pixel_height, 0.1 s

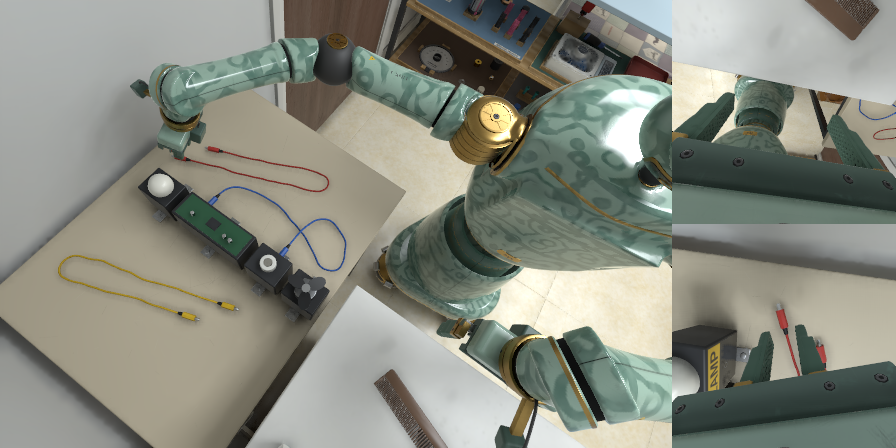R -265 718 457, -25 97 7, 24 -1 97, 27. L 270 533 18, 6 99 12, -81 -2 58, 110. Base. Camera 775, 10 92 37, 99 -11 0

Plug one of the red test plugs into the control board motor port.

R181147058501500500500 L478354242
